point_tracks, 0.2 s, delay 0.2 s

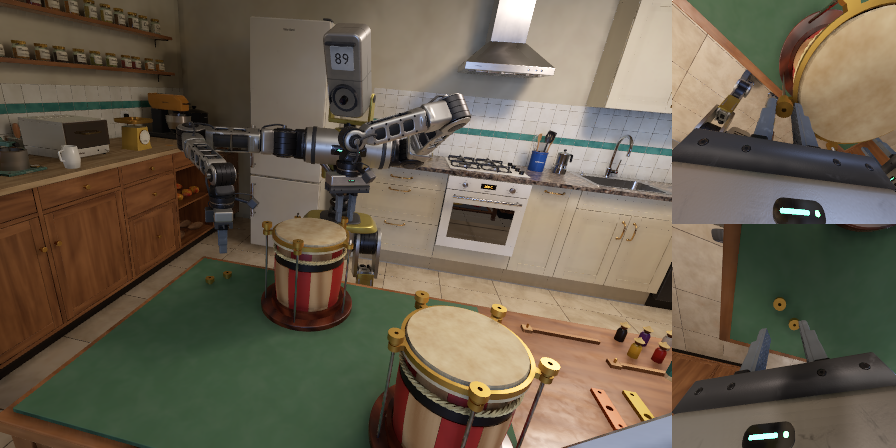R -326 61 1017, -11 93 36, 35 37 -86, 41. L 23 -20 969, -9 93 36, -93 5 -36, 22. Base. Camera 572, 8 -93 -36
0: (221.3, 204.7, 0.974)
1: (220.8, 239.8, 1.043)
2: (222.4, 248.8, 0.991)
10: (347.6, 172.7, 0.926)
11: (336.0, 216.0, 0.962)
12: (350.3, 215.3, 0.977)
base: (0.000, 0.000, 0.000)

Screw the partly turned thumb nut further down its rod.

0: (224.7, 219.7, 1.000)
1: (225.4, 253.0, 1.070)
2: (226.3, 262.4, 1.017)
10: (347.7, 172.6, 0.926)
11: (340.2, 214.6, 0.974)
12: (346.4, 216.5, 0.964)
